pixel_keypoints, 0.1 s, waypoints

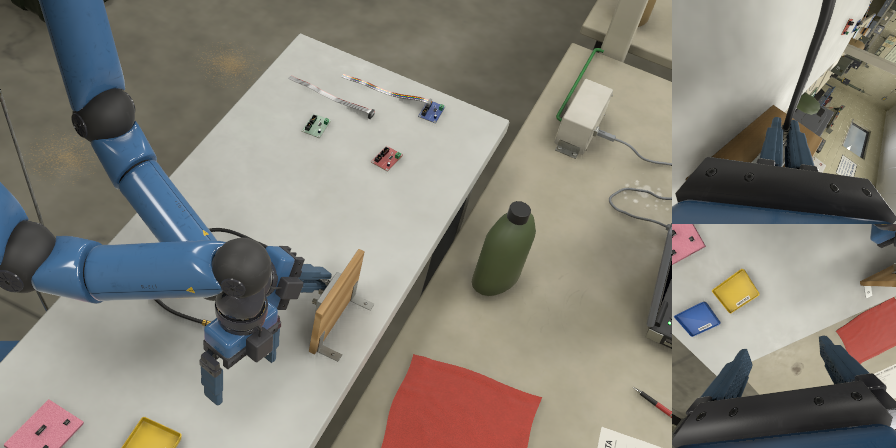R -134 209 1578, -7 69 72, 68 -50 54, 94. L -28 93 1902, 72 5 70, 34 -90 -29, 11. Base. Camera 1517, 12 -67 -73

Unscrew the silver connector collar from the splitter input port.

R405640500375755500432684500 L431570499486570501480589499 B500500500
